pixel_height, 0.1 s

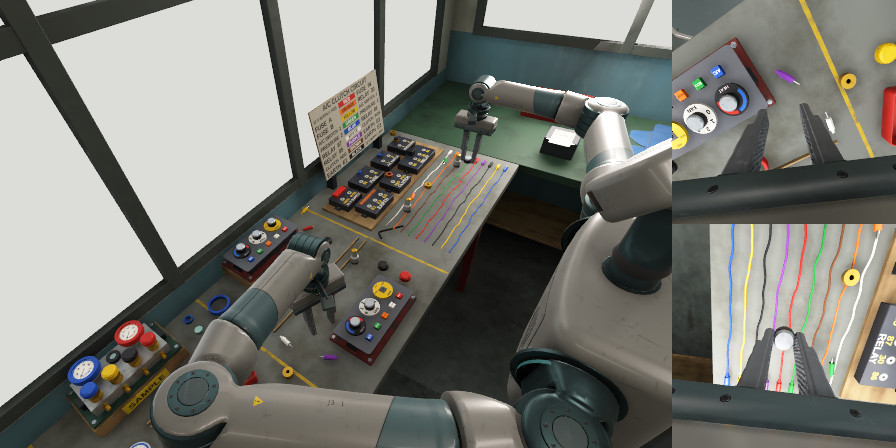R 426 791 1152, 0 100 1, -80 -1 60, 27. L -93 795 493, 0 100 1, -85 0 -53, 42. Camera 907, -5 69 73, 100 7 0

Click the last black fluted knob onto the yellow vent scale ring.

R458169117498500501473 L289342113500478500500
